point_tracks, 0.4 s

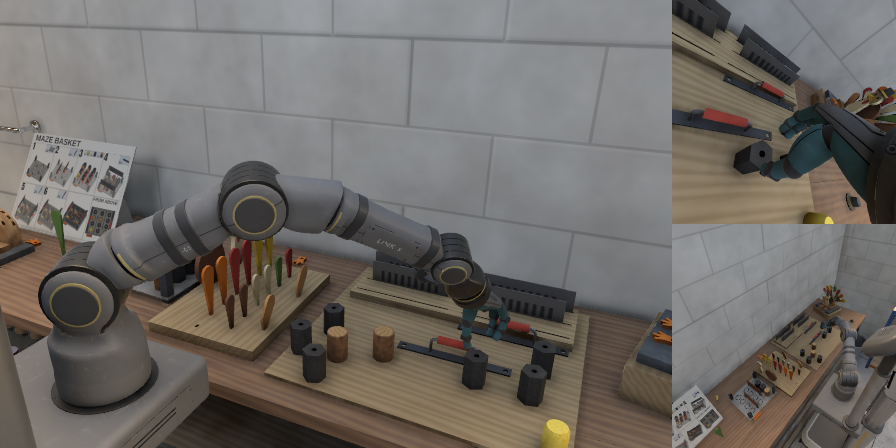R 256 201 972, -1 92 39, 85 -20 49, 50, tips 13 8 105, 18 71 106, 3 70 106. Base. Camera 657, 1 -93 -38
0: (487.2, 276.5, 0.926)
1: (465.0, 342.5, 0.955)
2: (493.4, 330.5, 0.990)
3: (0.013, 0.008, 0.105)
4: (0.018, 0.071, 0.106)
5: (0.003, 0.070, 0.106)
base: (0.000, 0.000, 0.000)

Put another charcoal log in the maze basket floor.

0: (487.2, 278.5, 0.928)
1: (465.0, 344.5, 0.957)
2: (493.4, 332.7, 0.991)
